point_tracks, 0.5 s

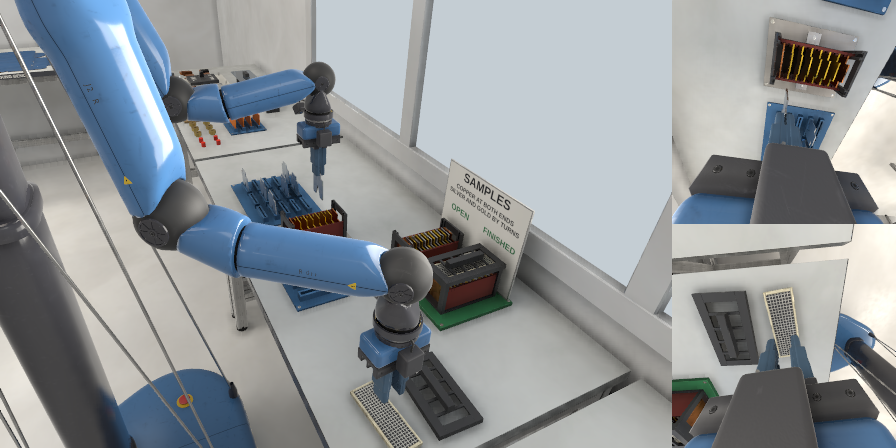R 83 254 709, -2 84 54, -86 27 -44, 20. L -45 -137 1143, -3 84 55, -91 21 -36, 2. Base. Camera 1478, 2 -84 -54
0: (395.1, 331.4, 0.644)
1: (398.5, 380.8, 0.718)
2: (377.7, 391.8, 0.700)
10: (317.5, 122.5, 1.077)
11: (313.3, 169.0, 1.139)
12: (321.2, 167.6, 1.146)
base: (0.000, 0.000, 0.000)

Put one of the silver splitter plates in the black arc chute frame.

0: (394.8, 331.4, 0.643)
1: (398.2, 380.7, 0.717)
2: (377.4, 391.7, 0.700)
10: (332.1, 139.9, 1.039)
11: (327.4, 187.1, 1.101)
12: (335.0, 185.6, 1.108)
